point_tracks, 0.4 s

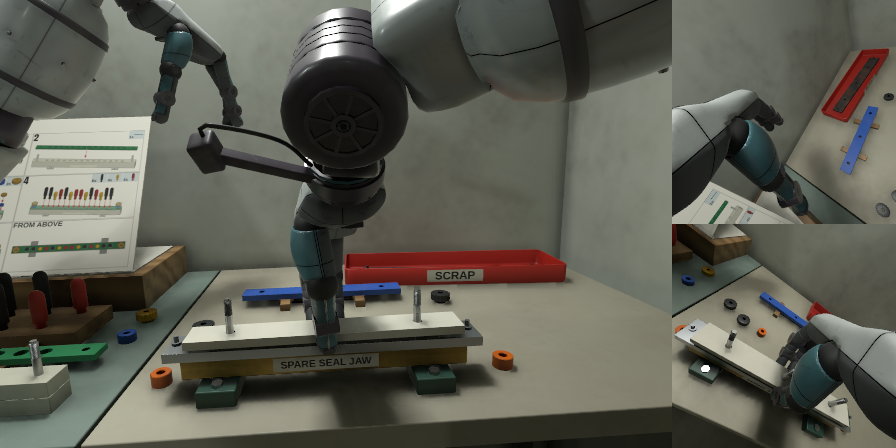R -11 105 425, 5 98 19, -6 -19 98, 32, tips 21 29 153, 34 82 154, 9 82 154. L -219 -176 639, 3 98 17, -53 16 -83, 119, tips 21 14 152, 30 -130 154, 6 -130 154. Base. Camera 242, -3 -98 -17
0: (318.6, 210.3, 0.402)
1: (325.6, 331.9, 0.399)
2: (323.9, 310.9, 0.451)
3: (0.021, 0.029, 0.153)
4: (0.034, 0.082, 0.154)
5: (0.009, 0.082, 0.154)
10: (192.2, 34.6, 0.618)
11: (160.7, 110.9, 0.581)
12: (231.6, 116.6, 0.697)
13: (0.021, 0.014, 0.152)
14: (0.030, -0.130, 0.154)
15: (0.006, -0.130, 0.154)
base: (0.000, 0.000, 0.000)

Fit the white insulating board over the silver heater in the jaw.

0: (318.6, 210.3, 0.402)
1: (325.5, 332.3, 0.399)
2: (323.8, 310.9, 0.451)
3: (0.021, 0.028, 0.153)
4: (0.034, 0.083, 0.154)
5: (0.009, 0.083, 0.154)
10: (192.2, 34.4, 0.619)
11: (160.8, 110.7, 0.581)
12: (231.5, 116.3, 0.697)
